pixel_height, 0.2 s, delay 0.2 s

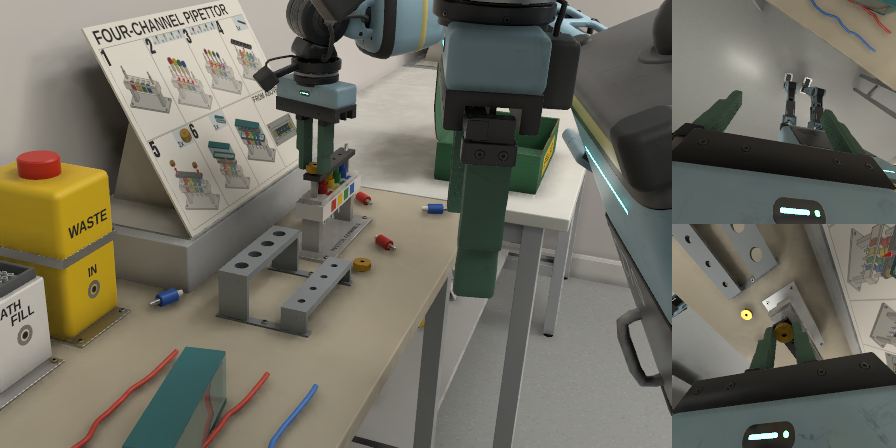R -17 358 1108, 1 100 1, -78 0 63, 24. L 85 176 431, 0 100 0, 10 0 99, 110. Base. Camera 502, 1 38 93, 100 -4 0

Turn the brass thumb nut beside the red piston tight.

R314162143500501500518 L468228325 B500500500
